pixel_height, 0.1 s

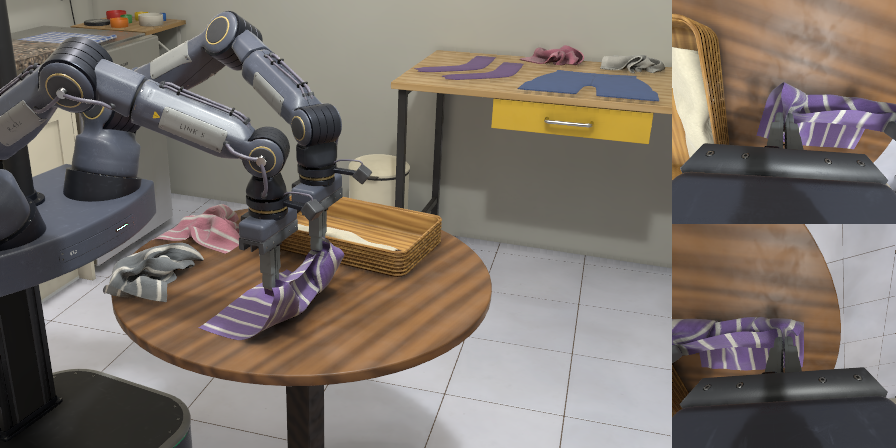R -109 624 1238, 0 100 0, -45 0 -89, 2. L -33 623 1386, 1 100 0, -45 0 -89, 2. Camera 731, 0 39 92, 100 0 0

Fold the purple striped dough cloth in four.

R268278107500500500503 L316241107500500500498
